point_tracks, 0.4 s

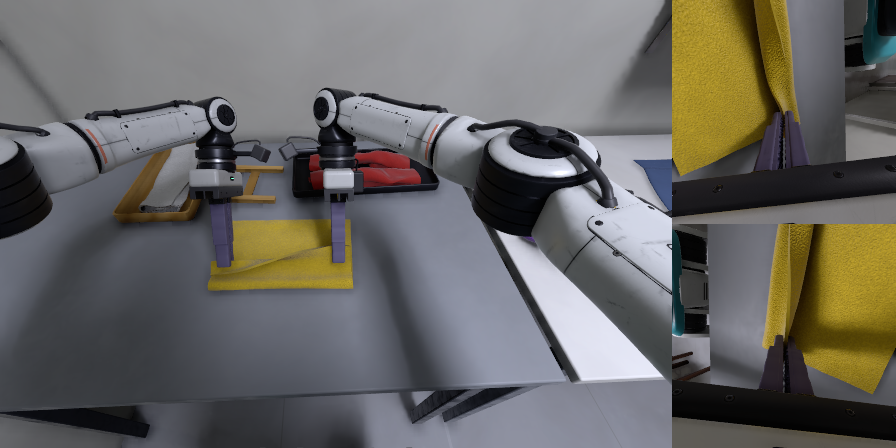R 5 59 527, 2 96 29, -3 -29 96, 4. L -211 68 522, 2 99 15, 3 15 -99, 4. Base. Head 0 48. Camera 465, 0 -67 -74
0: (336.6, 192.0, 0.492)
1: (337.7, 256.3, 0.516)
2: (337.2, 251.4, 0.538)
10: (219.1, 195.3, 0.505)
11: (222.0, 260.3, 0.510)
12: (226.7, 256.8, 0.535)
base: (0.000, 0.000, 0.000)
head: (-0.001, 0.839)

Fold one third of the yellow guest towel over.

0: (336.5, 192.0, 0.492)
1: (338.1, 260.8, 0.497)
2: (336.8, 247.5, 0.557)
10: (219.1, 194.6, 0.504)
11: (217.8, 262.9, 0.490)
12: (230.4, 253.5, 0.554)
